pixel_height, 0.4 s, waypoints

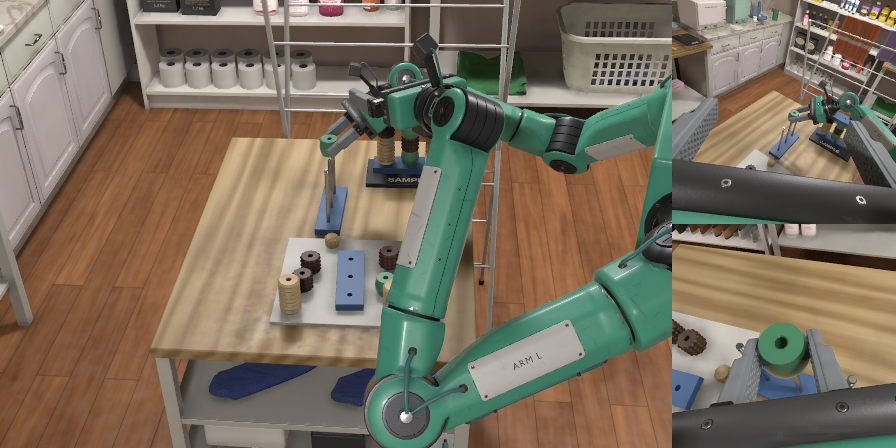R -44 959 1641, -77 57 -28, -34 0 94, 39. L 64 599 1187, -41 21 89, 91 -2 42, 110. Base. Camera 1135, -2 58 82, 100 3 0

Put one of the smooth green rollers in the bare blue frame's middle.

R329170111500500500490 L393086536500500500500 B500500500
